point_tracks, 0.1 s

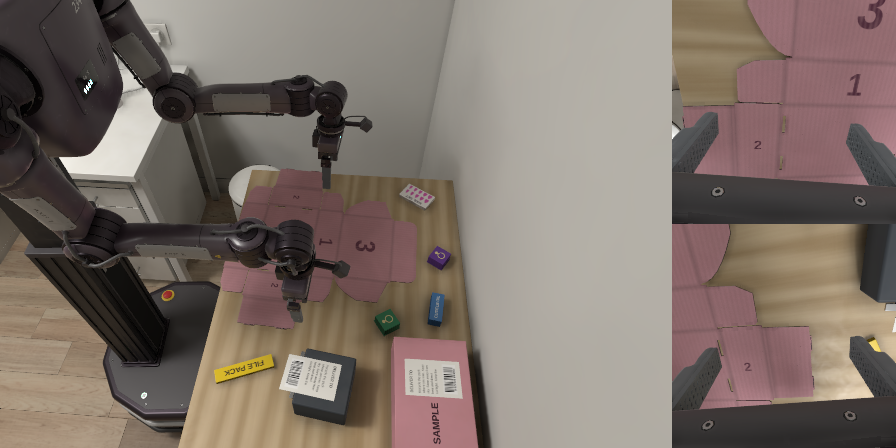R -70 145 989, 2 54 84, -15 84 -53, 110. L -15 -143 1221, -2 71 70, -15 69 -70, 110. Base. Camera 1014, 0 -62 -78
0: (297.3, 264.9, 0.888)
1: (307.7, 263.8, 1.024)
2: (296.4, 319.2, 0.955)
10: (329.9, 130.4, 1.137)
11: (325.4, 184.5, 1.175)
12: (333.2, 154.5, 1.267)
base: (0.000, 0.000, 0.000)

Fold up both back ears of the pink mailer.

0: (297.2, 265.8, 0.887)
1: (307.6, 264.5, 1.023)
2: (296.3, 320.0, 0.954)
10: (330.0, 130.8, 1.135)
11: (325.4, 185.0, 1.174)
12: (333.2, 154.8, 1.266)
base: (0.006, 0.032, 0.022)
